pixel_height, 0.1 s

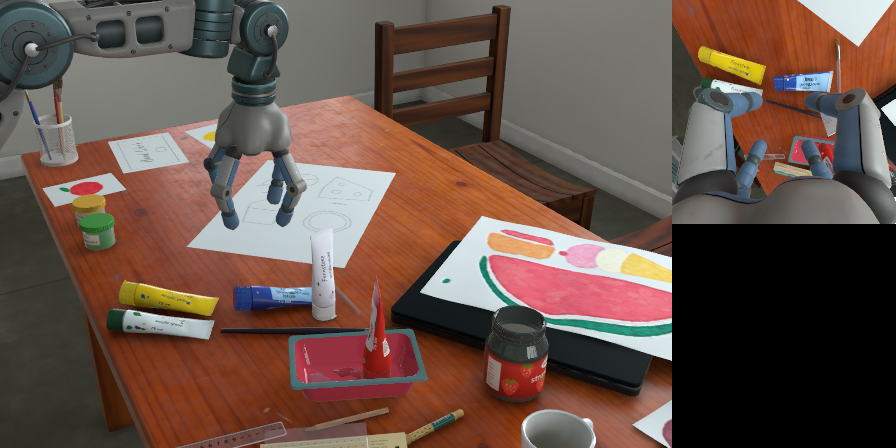R -126 496 1019, -6 100 -2, 85 4 -52, 82, tips 0 -51 158, 50 0 157, 0 51 157, -50 0 157. Camera 686, -1 46 89, 100 1 0

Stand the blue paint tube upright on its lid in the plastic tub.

R253202190501500500499i500500500m500501500r500500500
